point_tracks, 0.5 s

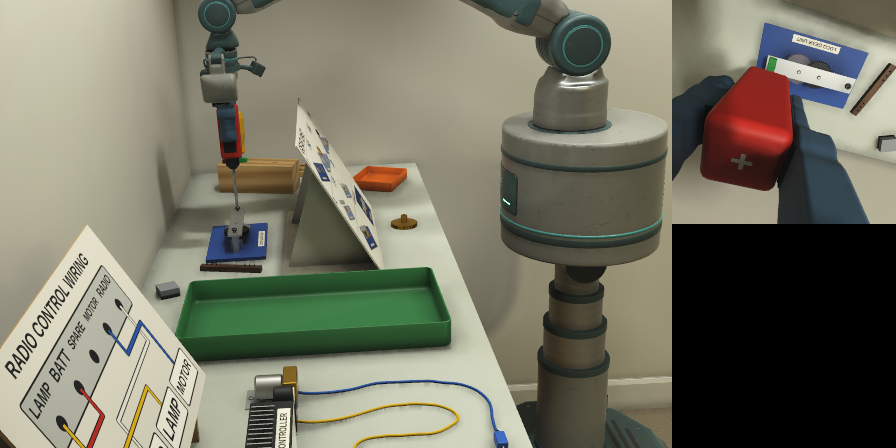R -220 -183 1828, 5 93 35, 2 35 -94, 41. Base. Camera 657, -5 -94 -34
0: (222.5, 76.3, 1.785)
1: (229.2, 130.4, 1.856)
2: (226.5, 138.1, 1.799)
base: (0.000, 0.000, 0.000)

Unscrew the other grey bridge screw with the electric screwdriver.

0: (235.7, 55.1, 1.813)
1: (233.6, 109.9, 1.878)
2: (227.2, 115.0, 1.830)
